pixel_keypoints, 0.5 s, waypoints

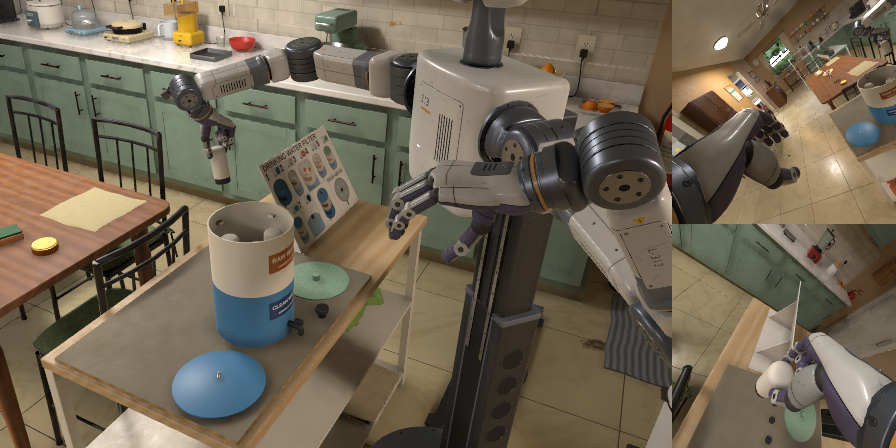R -334 -206 1651, -3 87 49, 60 -38 71, 25, tips 15 19 124, 15 73 125, 6 45 63, -10 43 57, -22 42 51. L 107 15 683, -40 71 57, 83 55 -9, 50, tips 15 -14 125, 21 -79 125, 4 -79 125, -13 -80 121, -27 -82 110. Base. Camera 1776, 3 -87 -49

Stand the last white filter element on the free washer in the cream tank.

R367336474366401477374397471t501511498i501489498m500500501r500500500l500500500 L646399498614541499567495498t500500500i500500500m500500500r500500500l500500500 B475478487
